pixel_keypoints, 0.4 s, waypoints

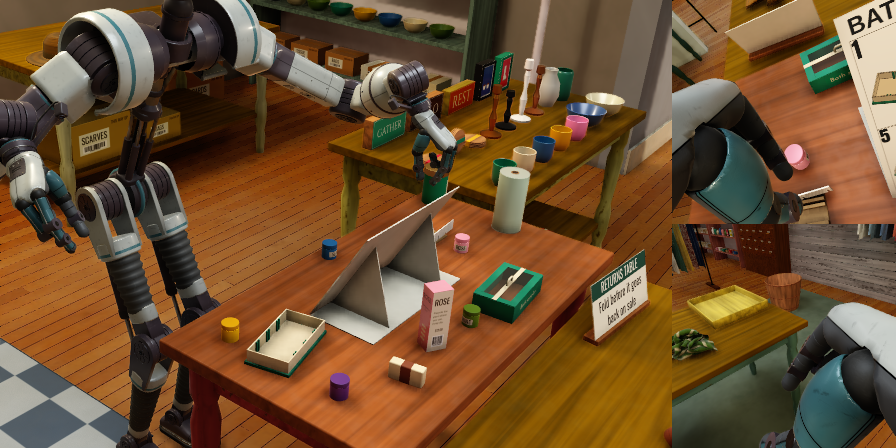R -456 20 1467, 56 79 27, -4 35 -94, 30, tips 21 23 153, 22 93 155, 8 54 93. L 239 -123 2184, -18 88 45, -91 -32 26, 5, tips 22 -38 153, 24 -74 155, 9 -54 93. Base. Camera 1039, 6 -89 -44

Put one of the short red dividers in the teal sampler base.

R236475495265562497264575492t500499500i500500500m500500500 L596413535582467539587471540t500494500i500504500m500500500 B500500500
